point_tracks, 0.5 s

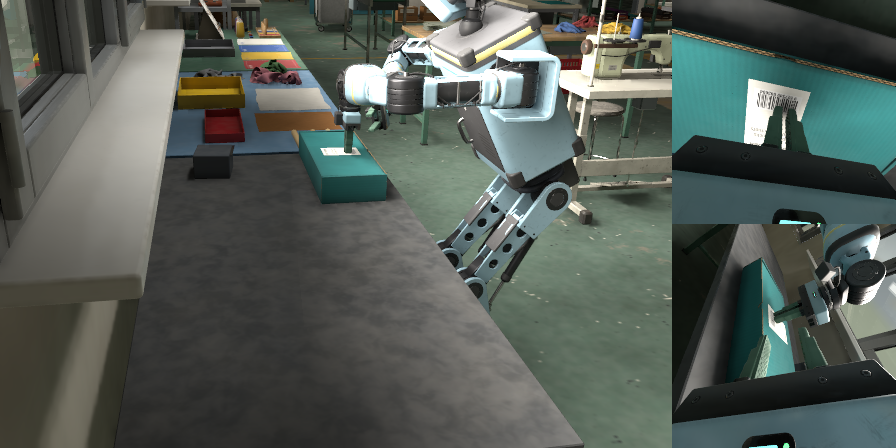R 114 -332 2237, -33 46 -82, -17 -89 -42, 40. L 37 -231 2106, -5 92 39, 17 39 -90, 7. Base. Camera 710, 2 -92 -40
0: (380.3, 109.2, 2.336)
1: (371.5, 129.9, 2.250)
2: (368.7, 112.2, 2.224)
10: (349.1, 109.2, 2.059)
11: (347.8, 149.0, 2.094)
12: (346.2, 146.5, 2.118)
base: (0.000, 0.000, 0.000)

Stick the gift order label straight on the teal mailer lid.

0: (380.1, 109.3, 2.336)
1: (371.4, 129.9, 2.250)
2: (368.5, 112.3, 2.224)
10: (352.5, 106.3, 2.057)
11: (351.1, 146.3, 2.092)
12: (349.4, 143.7, 2.117)
